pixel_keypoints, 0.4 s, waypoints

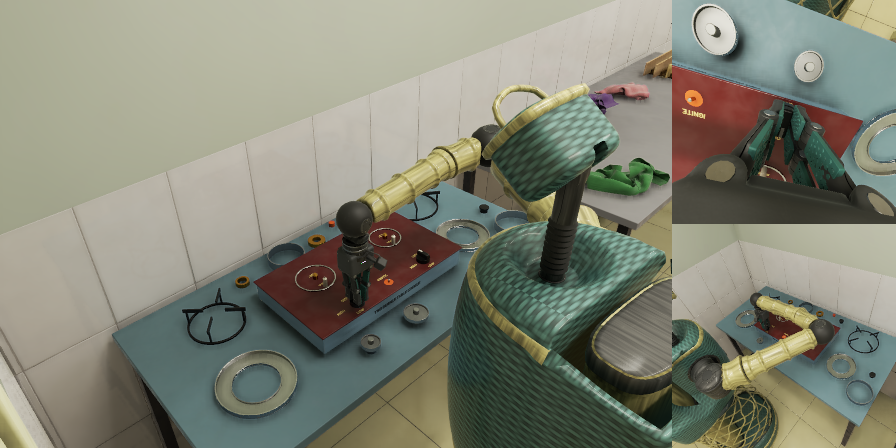R 54 180 1428, 5 83 56, -76 39 -52, 12. Base. Camera 1080, -6 -83 -56

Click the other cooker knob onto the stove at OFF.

R513544512518595509512601514 B500500500
